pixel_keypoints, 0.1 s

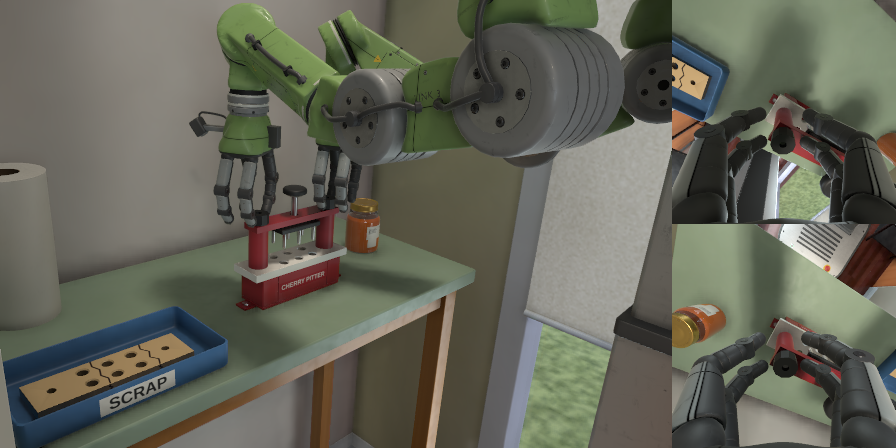R 2 -43 980, -5 94 33, -27 31 -91, 39, tips 18 -27 146, 18 27 146, -18 27 147, -18 -28 146. L -135 -20 891, -6 94 33, 26 -30 92, 40, tips 18 28 146, 18 -28 147, -18 -28 146, -18 28 147. Base. Camera 1246, 6 -94 -33

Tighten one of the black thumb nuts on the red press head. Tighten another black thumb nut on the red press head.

R504355506500453504500466507t500499500i500500501m500501500r500500500 L411364493413471497408490490t500500500i500500500m500500500r500500500 B500500500
